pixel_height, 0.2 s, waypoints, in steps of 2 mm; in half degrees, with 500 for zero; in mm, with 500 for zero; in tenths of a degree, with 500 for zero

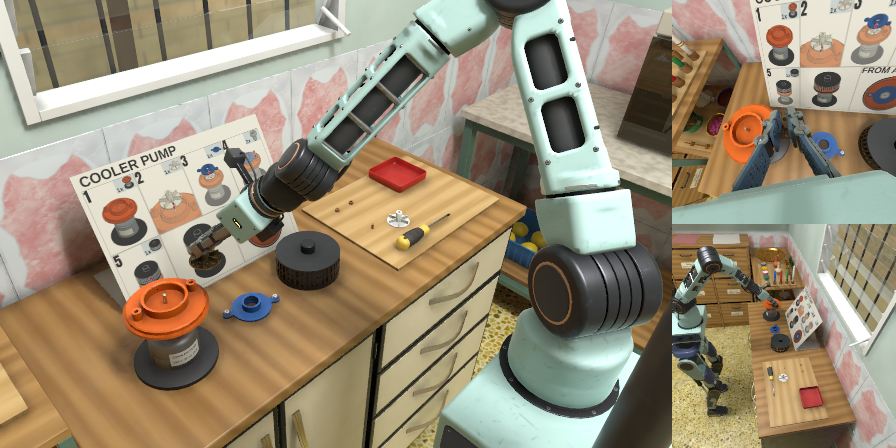R -209 580 737, -64 71 30, 43 1 90, 13. Base. Camera 1637, 2 59 81, 100 -3 0

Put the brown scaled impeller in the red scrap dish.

R228230525498510497487 B500500500
